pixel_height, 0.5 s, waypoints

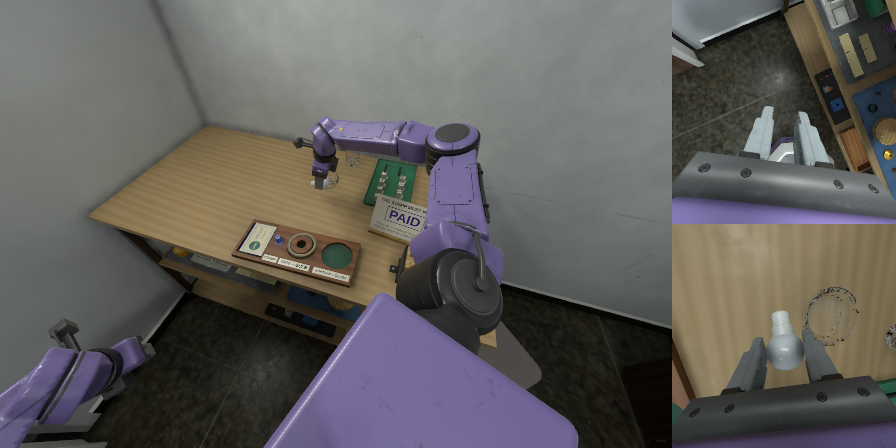R -53 557 659, -13 97 22, 22 -18 96, 45. L -411 562 104, -25 91 32, 79 0 61, 28. Base. Head -51 50. Camera 653, 0 77 64, 100 0 0

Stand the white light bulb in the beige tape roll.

R313195106497442451497 L137356092 B500500500
